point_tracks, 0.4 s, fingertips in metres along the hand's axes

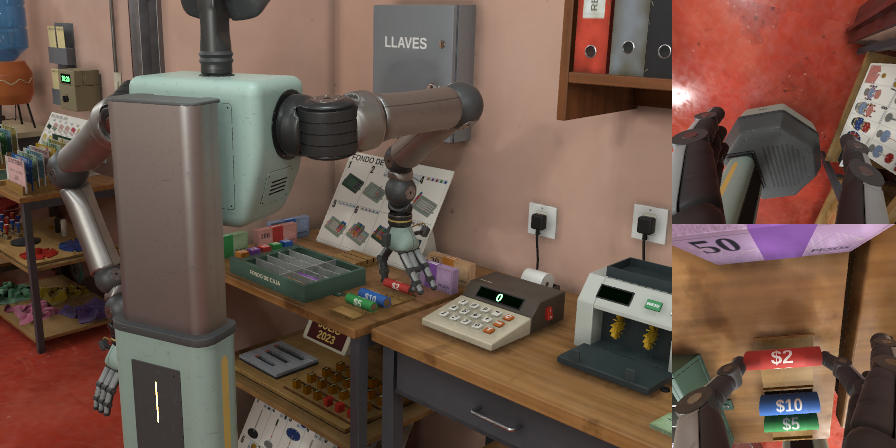R 158 143 2036, 0 97 26, 66 19 -73, 81, tips 0 -51 145, 23 95 135, 0 47 147, -23 95 136. L -517 428 2019, 0 96 26, 68 -19 71, 126, tips 0 76 145, 23 -74 147, 0 -74 147, -23 -74 147. Base. Camera 1518, 0 -96 -26
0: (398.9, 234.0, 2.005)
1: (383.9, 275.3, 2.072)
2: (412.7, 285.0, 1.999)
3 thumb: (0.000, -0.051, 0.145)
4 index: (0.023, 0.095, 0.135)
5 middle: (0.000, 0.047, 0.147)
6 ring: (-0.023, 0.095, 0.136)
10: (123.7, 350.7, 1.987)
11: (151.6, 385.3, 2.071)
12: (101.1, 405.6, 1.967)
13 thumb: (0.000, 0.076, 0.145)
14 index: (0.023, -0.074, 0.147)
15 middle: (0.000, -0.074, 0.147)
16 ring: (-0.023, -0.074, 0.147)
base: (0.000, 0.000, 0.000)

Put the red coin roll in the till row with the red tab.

0: (373.0, 214.1, 2.014)
1: (361.0, 256.6, 2.076)
2: (384.6, 264.2, 2.013)
3 thumb: (0.000, -0.018, 0.140)
4 index: (0.023, 0.084, 0.142)
5 middle: (0.000, 0.000, 0.134)
6 ring: (-0.023, 0.084, 0.142)
10: (123.5, 350.7, 1.987)
11: (151.5, 385.3, 2.071)
12: (101.0, 405.6, 1.967)
